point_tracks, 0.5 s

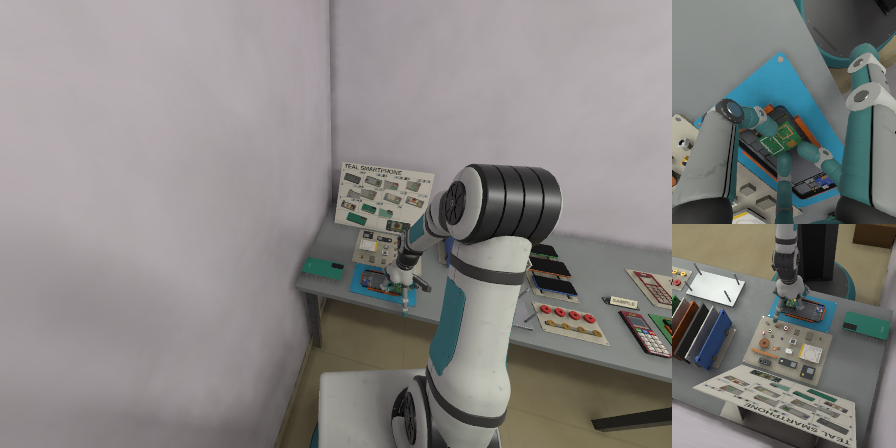R 231 243 856, 0 73 69, -97 -18 18, 32, tips 0 -24 133, 102 -33 138, 14 20 132, -14 20 132, -104 -33 137. Base. Camera 780, 0 -73 -69
0: (401.8, 268.0, 0.774)
1: (402.3, 288.0, 0.852)
2: (388.4, 284.9, 0.861)
3: (0.000, -0.024, 0.133)
4: (0.102, -0.033, 0.138)
5: (0.014, 0.020, 0.132)
6: (-0.014, 0.020, 0.132)
7: (-0.104, -0.033, 0.137)
base: (0.000, 0.000, 0.000)

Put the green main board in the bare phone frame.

0: (401.5, 268.9, 0.778)
1: (401.7, 288.7, 0.855)
2: (388.5, 285.8, 0.864)
3: (0.000, -0.023, 0.132)
5: (0.014, 0.018, 0.131)
6: (-0.014, 0.018, 0.132)
